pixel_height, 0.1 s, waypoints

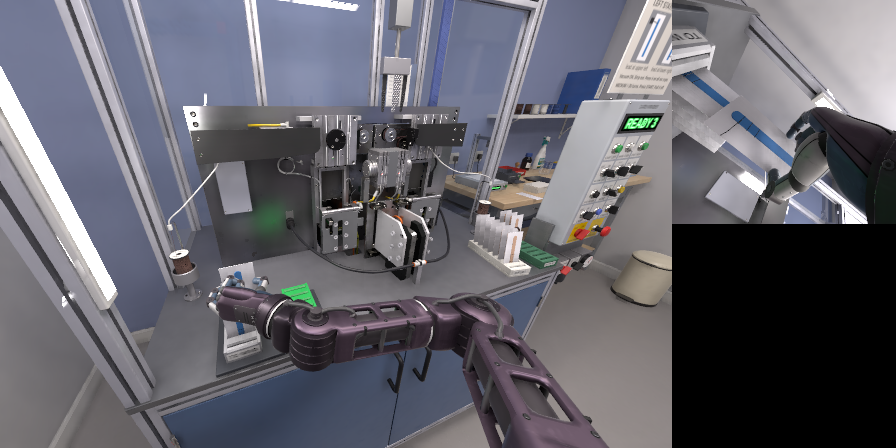R -184 296 356, -35 0 94, -94 0 -35, 31, tips 13 10 94, 13 69 94, 5 37 53, -8 34 48, -18 35 43. Base. Head -20 26. Camera 496, 0 44 90, 100 0 0

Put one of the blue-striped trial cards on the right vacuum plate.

R239277211500500500485t500503500i501497500m500500500r500500500l500500500 B500500500 E502501
